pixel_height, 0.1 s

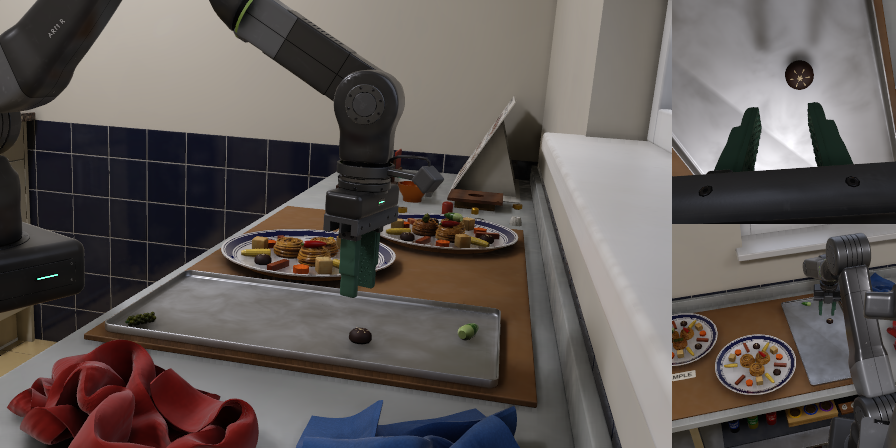R 43 275 878, 0 100 1, -49 1 -87, 37. Base. Camera 356, 1 22 97, 100 -6 0

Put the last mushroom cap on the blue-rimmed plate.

R362295070499496500500 B500500500
